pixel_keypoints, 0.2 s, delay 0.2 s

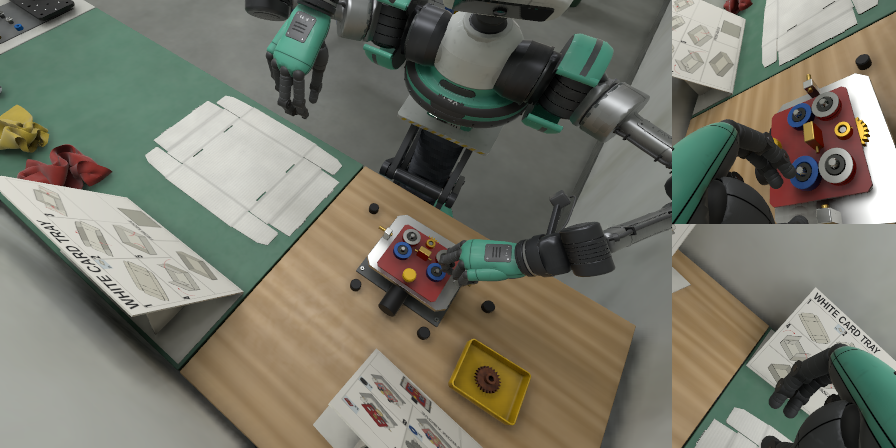R -50 -206 580, -3 49 87, -54 73 -42, 23, tips 15 28 124, 24 66 126, 6 66 125, -10 40 66, -21 39 60. L 254 91 671, -3 49 87, 96 26 -12, 32, tips 16 -25 124, 23 -72 125, 6 -71 125, -10 -41 64, -21 -40 58. Base. Camera 766, 3 -49 -87

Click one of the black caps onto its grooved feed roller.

R466216501477308500463329500t500500500i500501500m500500500l500499500 L700563512682603510653591511t500503500i500500501m500499501r500501502l500501502 B500500500
